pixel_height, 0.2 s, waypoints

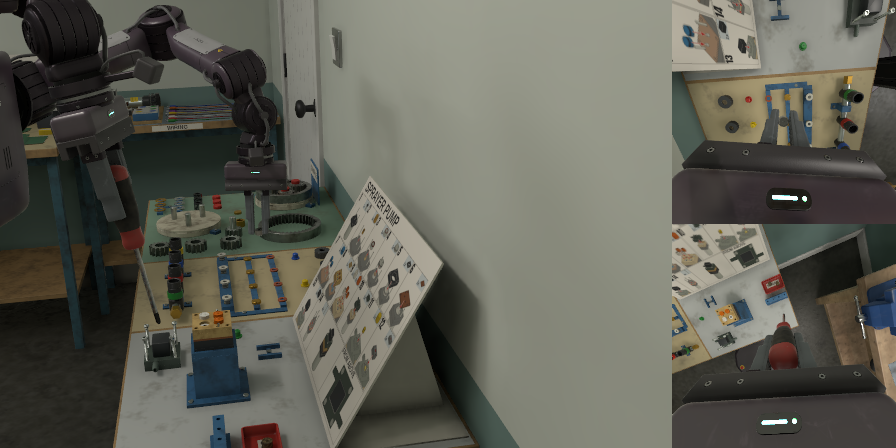R -264 280 889, 20 98 -4, -11 -2 -99, 29. L -158 483 1375, -2 99 -10, -100 -2 -2, 14. Base. Camera 646, -1 33 94, 100 3 0

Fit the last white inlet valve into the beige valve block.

R119204366500500500471 L219233188492569503498 B500500500
